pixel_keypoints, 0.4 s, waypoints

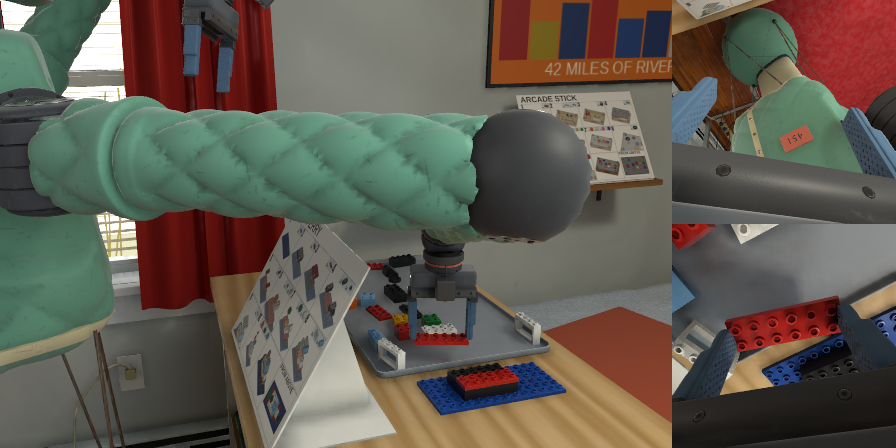R 188 193 1081, 2 96 27, 100 0 -5, 88. L -205 -235 966, -7 100 2, -22 1 -98, 110. Base. Camera 1336, -2 -96 -27

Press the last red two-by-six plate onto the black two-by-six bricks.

R635579433605684423659675447 L377168500 B500500500
